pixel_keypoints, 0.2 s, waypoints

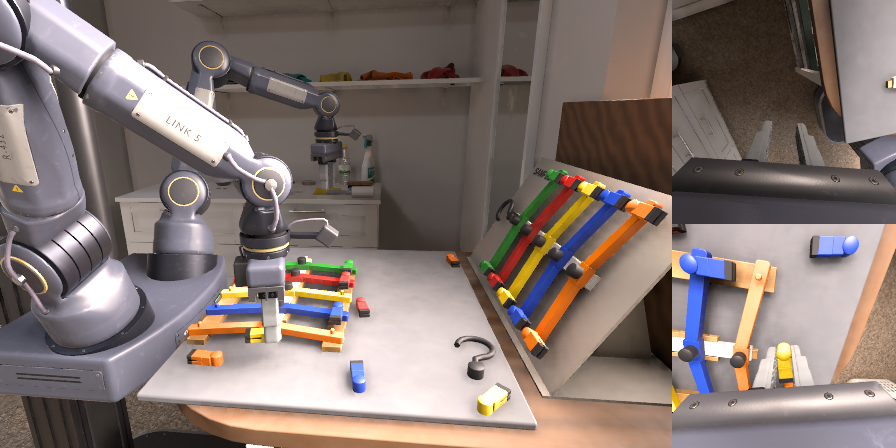R -95 156 587, 2 96 27, 11 27 -96, 17. L -24 -116 1162, 2 96 27, -45 25 -86, 30. Base. Camera 1190, -2 -96 -27

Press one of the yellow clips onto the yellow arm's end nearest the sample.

R450517558453622539456630571 L490378500487442500495438500 B500500500
